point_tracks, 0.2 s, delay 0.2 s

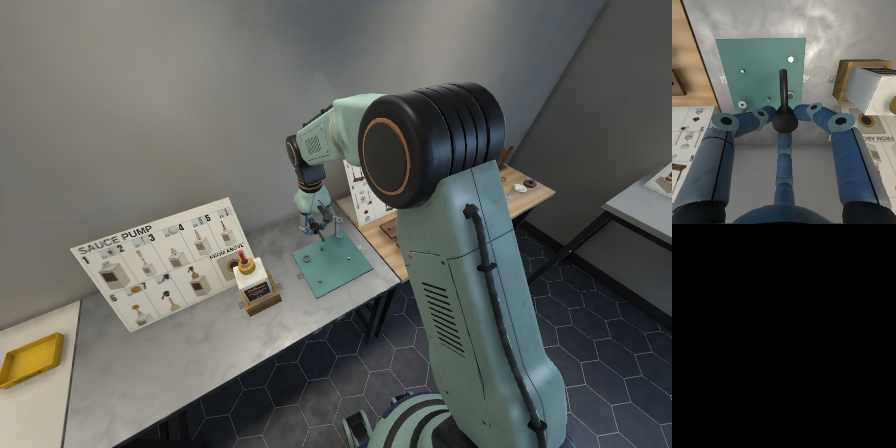R -62 6 722, 1 68 74, -100 -1 1, 23, tips 0 -19 146, 18 11 147, -16 10 146. Base. Camera 795, 0 -67 -74
0: (310.8, 194.0, 0.634)
1: (321.3, 225.0, 0.722)
2: (306.7, 224.9, 0.723)
3: (0.000, -0.019, 0.146)
4: (0.018, 0.011, 0.147)
5: (-0.016, 0.010, 0.146)
base: (0.000, 0.000, 0.000)

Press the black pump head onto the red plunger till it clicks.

0: (267.6, 192.4, 0.573)
1: (282.0, 226.6, 0.661)
2: (271.5, 226.6, 0.662)
3: (0.000, 0.003, 0.135)
4: (-0.009, -0.006, 0.129)
5: (0.008, -0.004, 0.130)
